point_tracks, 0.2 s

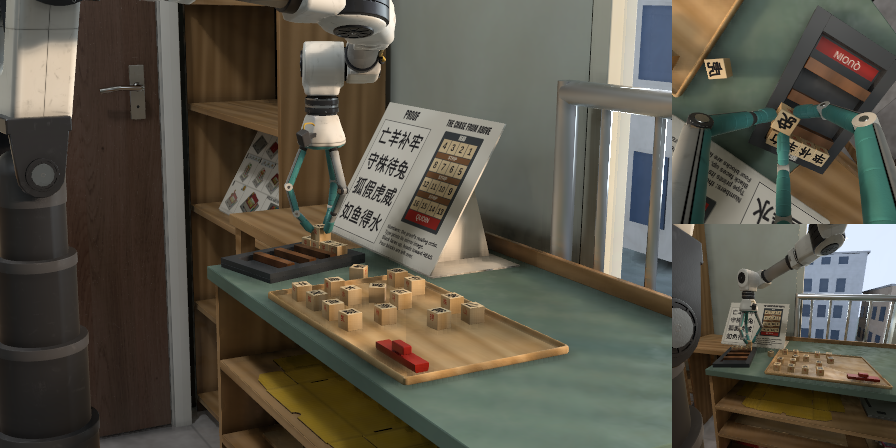R -26 3 1860, 0 98 22, -62 -17 76, 25, tips 0 -16 199, 18 9 199, -18 9 199. Base. Camera 1267, 0 -98 -22
0: (320.7, 159.1, 1.834)
1: (328.2, 226.8, 1.843)
2: (313.1, 222.5, 1.877)
3: (0.000, -0.016, 0.199)
4: (0.018, 0.009, 0.199)
5: (-0.018, 0.009, 0.199)
base: (0.000, 0.000, 0.000)

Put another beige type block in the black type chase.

0: (297.4, 157.4, 1.885)
1: (303.0, 222.5, 1.901)
2: (293.1, 219.8, 1.924)
3: (0.000, -0.014, 0.198)
4: (0.013, 0.007, 0.198)
5: (-0.012, 0.007, 0.198)
